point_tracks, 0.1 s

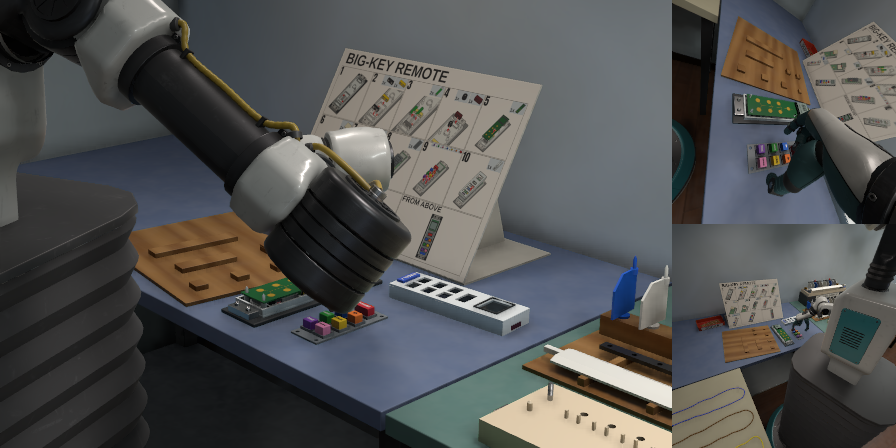R -10 81 1407, -3 95 33, -14 -33 94, 47, tips 15 5 122, 15 90 126, 7 44 74, -10 40 66, -21 39 60. Base. Camera 582, -1 -95 -32
0: (329.7, 196.3, 1.368)
1: (330.2, 297.7, 1.375)
2: (323.4, 277.4, 1.438)
3: (0.015, 0.005, 0.122)
4: (0.015, 0.090, 0.126)
5: (0.007, 0.044, 0.074)
6: (-0.010, 0.040, 0.066)
7: (-0.021, 0.039, 0.060)
base: (0.000, 0.000, 0.000)

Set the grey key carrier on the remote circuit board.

0: (330.9, 205.4, 1.382)
1: (338.4, 303.1, 1.397)
2: (321.4, 288.1, 1.444)
3: (0.015, 0.015, 0.109)
4: (0.015, 0.081, 0.114)
7: (-0.021, 0.039, 0.059)
